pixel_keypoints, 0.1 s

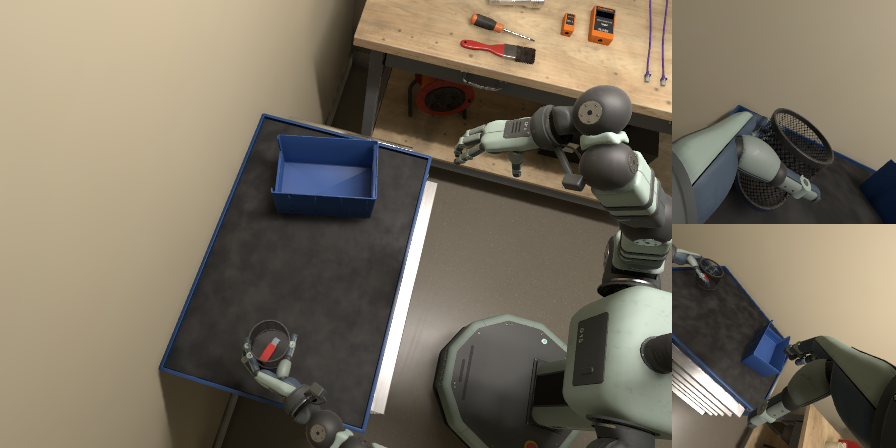R 256 -100 811, -1 37 93, -96 -26 9, 81, tips 13 -10 103, 18 89 104, 3 90 105, -11 90 102. L -133 237 970, -9 -85 53, 99 -10 1, 80, tips 13 9 104, 17 -85 105, 3 -82 105, -11 -86 102. Camera 1087, 2 -37 -93

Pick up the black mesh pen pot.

R676352500679422500621400500 L446724482465635497422637484t500474504i500511502m500512499r500504500
